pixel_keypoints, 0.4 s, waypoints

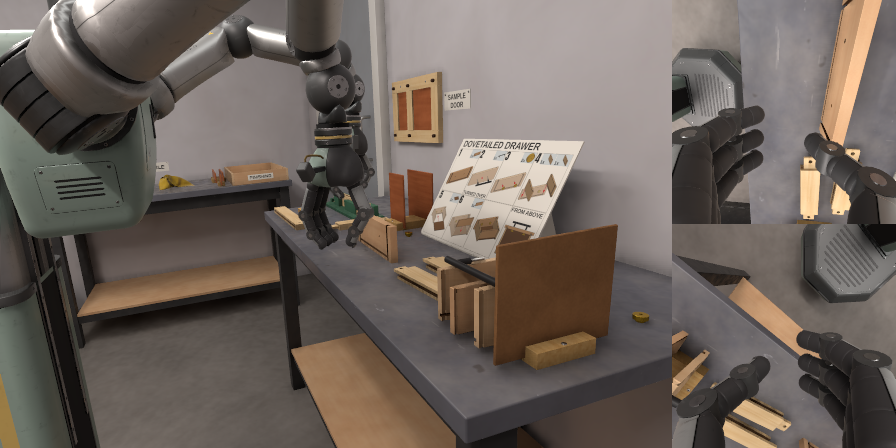R 5 20 732, 6 97 22, -90 -5 43, 24, tips 0 -22 145, 23 20 146, 0 20 147, -23 20 147. L 31 -82 1074, 1 98 22, 96 -7 27, 36, tips 0 28 145, 23 -26 146, 0 -26 146, -23 -26 146. Base. Camera 1141, -7 -97 -22

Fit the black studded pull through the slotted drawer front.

R528417453561519470531530458t500500500i500500500m500500500r500500500 L541400528553471529529474527t500500500i500500500m500500500r500500500 B500500500
